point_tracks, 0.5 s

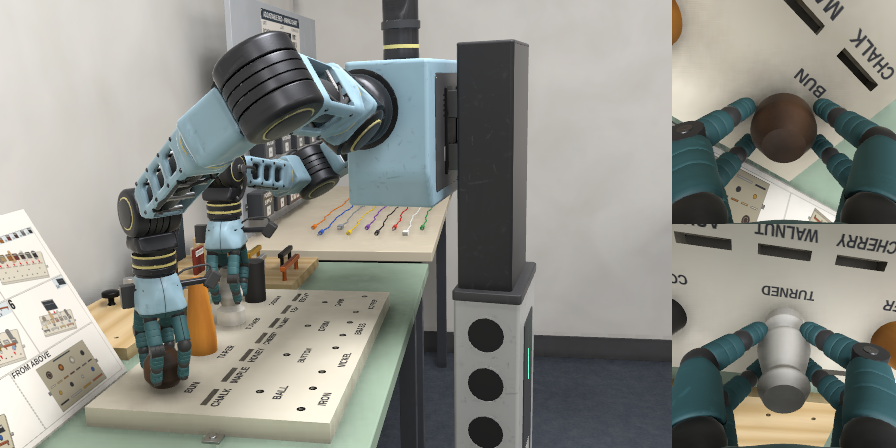R -188 121 1246, 4 98 19, -8 20 -98, 25, tips 19 -21 130, 19 21 131, -19 21 131, -19 -21 131. L -242 198 992, 4 98 19, 46 15 -87, 47, tips 18 32 131, 19 -32 131, -19 -32 131, -19 32 131. Base. Camera 1238, -4 -98 -19
0: (224.2, 224.9, 1.223)
1: (231.5, 287.7, 1.268)
2: (225.8, 295.2, 1.224)
3: (0.019, -0.021, 0.130)
4: (0.019, 0.021, 0.131)
5: (-0.019, 0.021, 0.131)
6: (-0.019, -0.021, 0.131)
10: (155.3, 281.2, 0.969)
11: (169.1, 371.5, 0.963)
12: (157.1, 356.0, 1.021)
13: (0.018, 0.032, 0.131)
14: (0.019, -0.032, 0.131)
15: (-0.019, -0.032, 0.131)
16: (-0.019, 0.032, 0.131)
base: (0.000, 0.000, 0.000)

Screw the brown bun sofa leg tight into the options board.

0: (224.0, 224.0, 1.222)
1: (230.2, 286.7, 1.269)
2: (227.0, 294.6, 1.221)
3: (0.019, -0.023, 0.131)
4: (0.019, 0.023, 0.131)
5: (-0.019, 0.023, 0.131)
6: (-0.019, -0.024, 0.131)
10: (155.4, 281.3, 0.969)
11: (168.3, 370.4, 0.967)
12: (158.0, 357.0, 1.017)
13: (0.018, 0.027, 0.131)
14: (0.019, -0.028, 0.131)
15: (-0.019, -0.028, 0.131)
16: (-0.019, 0.027, 0.131)
